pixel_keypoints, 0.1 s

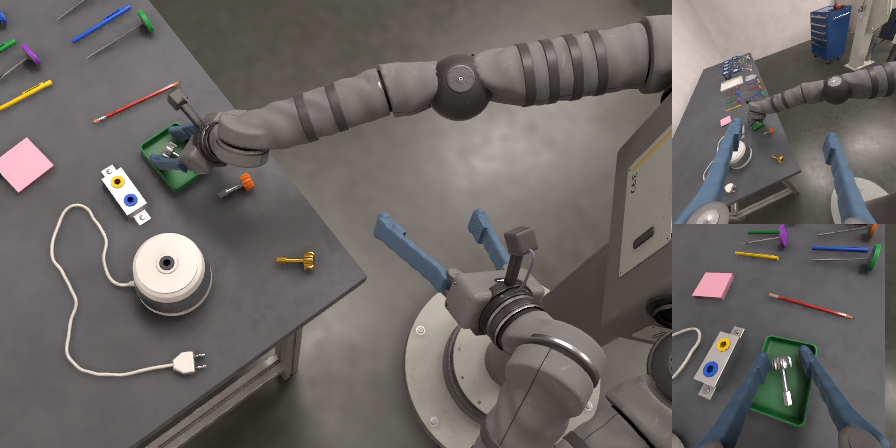R -296 -136 1400, -62 -2 78, 46 -82 34, 46. L 117 1 961, -40 -57 72, 89 -4 46, 124. Camera 1305, 7 -35 -93

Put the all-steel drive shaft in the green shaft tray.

R367379500324407500344363500 L647592500
